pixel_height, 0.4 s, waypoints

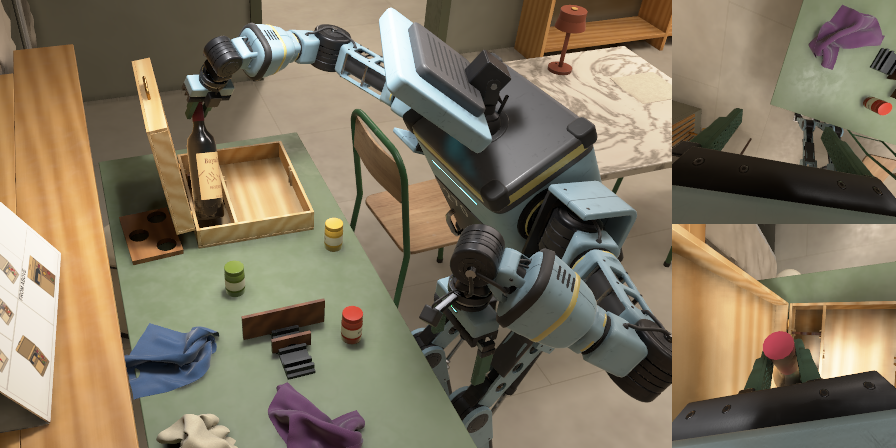R -317 944 1619, -41 88 26, 81 22 54, 29. L 231 908 817, 0 100 0, -43 0 90, 110. Base. Camera 1192, 2 62 78, 100 -3 0

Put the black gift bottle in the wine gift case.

R194115221494506497471 L456350284 B500500500
